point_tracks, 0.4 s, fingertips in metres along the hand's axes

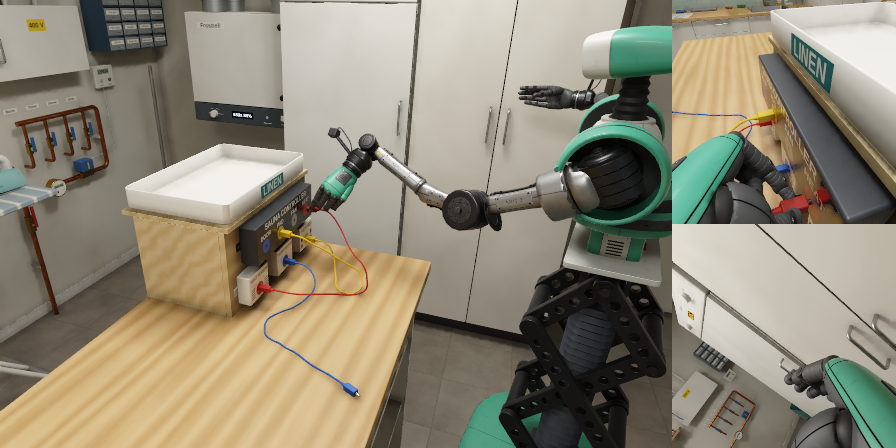R 653 -443 1570, -100 1 -1, -1 -41 91, 96, tips 15 -12 123, 21 106 124, 4 106 125, -13 107 122, -28 104 102. L -59 -46 1270, -54 66 52, 33 -39 86, 1, tips 16 -35 124, 16 -56 125, 7 -45 63, -10 -43 56, -22 -42 51. Base. Camera 1540, 1 -90 -43
0: (564.0, 91.4, 1.571)
1: (535.7, 94.3, 1.517)
2: (522.1, 89.1, 1.622)
3 thumb: (0.015, -0.012, 0.123)
4 index: (0.021, 0.106, 0.124)
5 middle: (0.004, 0.106, 0.125)
6 ring: (-0.013, 0.107, 0.122)
7 little: (-0.028, 0.104, 0.102)
10: (337.3, 174.5, 1.208)
11: (314.7, 204.6, 1.279)
12: (311.8, 207.4, 1.261)
13 thumb: (0.016, -0.035, 0.124)
14 index: (0.016, -0.056, 0.125)
15 middle: (0.007, -0.045, 0.063)
16 ring: (-0.010, -0.043, 0.056)
17 little: (-0.022, -0.042, 0.051)
base: (0.000, 0.000, 0.000)

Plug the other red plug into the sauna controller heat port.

0: (563.5, 91.4, 1.572)
1: (535.1, 94.3, 1.518)
2: (521.6, 89.1, 1.623)
10: (334.6, 174.6, 1.213)
11: (312.1, 204.5, 1.284)
12: (309.3, 207.2, 1.266)
13 thumb: (0.022, -0.061, 0.113)
14 index: (0.021, -0.030, 0.113)
17 little: (-0.022, -0.041, 0.051)
